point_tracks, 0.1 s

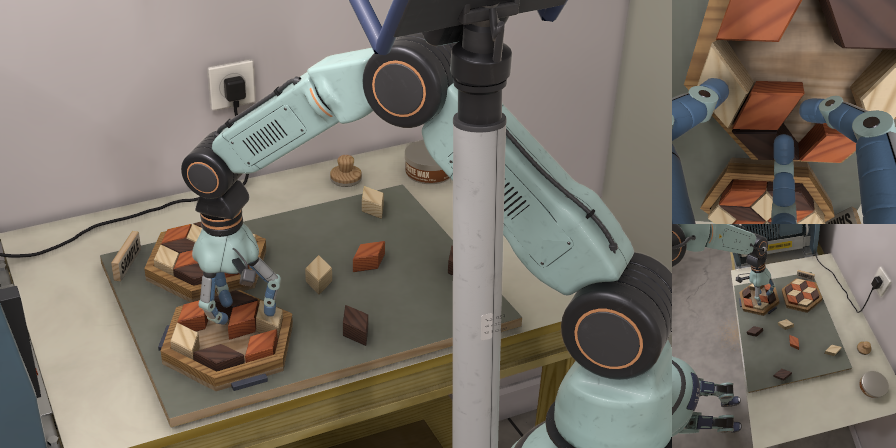R -157 125 1684, 4 82 56, -100 -1 8, 51, tips 0 -56 147, 20 12 146, -19 11 146. Base. Camera 1111, -1 -83 -55
0: (223.5, 241.1, 1.616)
1: (254.4, 306.5, 1.681)
2: (207.5, 305.8, 1.687)
3: (0.000, -0.056, 0.147)
4: (0.020, 0.012, 0.146)
5: (-0.019, 0.011, 0.146)
base: (0.000, 0.000, 0.000)

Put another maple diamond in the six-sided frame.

0: (223.4, 241.0, 1.616)
1: (255.4, 306.5, 1.681)
2: (206.4, 305.7, 1.687)
4: (0.022, 0.012, 0.146)
5: (-0.021, 0.012, 0.147)
